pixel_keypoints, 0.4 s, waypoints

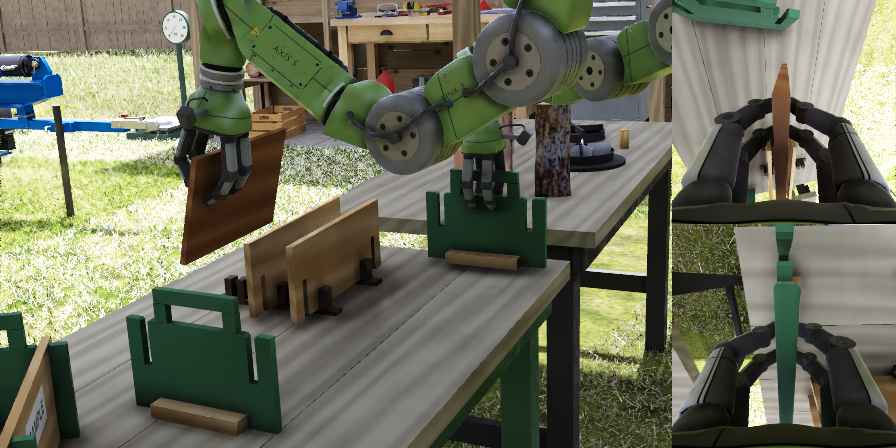R 275 -42 1832, 6 97 26, -45 25 -86, 5, tips 19 -9 145, 18 12 145, -18 11 145, -18 -10 145. L -176 -45 1388, -14 93 35, -88 -28 38, 2, tips 18 8 146, 18 -10 146, -18 -10 146, -18 8 145. Base. Camera 583, -6 -96 -26

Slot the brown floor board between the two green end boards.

R646374501649468499645472502t500529482i500459471m500460472r500539472 L455326514415420523424431527t500471481i500541470m500541470r500461472 B500500500
